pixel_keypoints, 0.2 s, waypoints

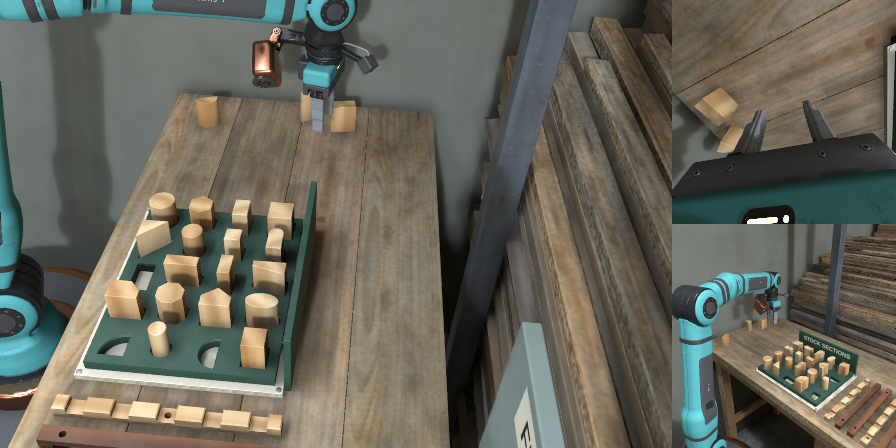R -24 -200 1254, -4 75 66, -27 63 -73, 52. Camera 791, 4 -75 -67

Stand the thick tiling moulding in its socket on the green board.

R501230545499300543497330544
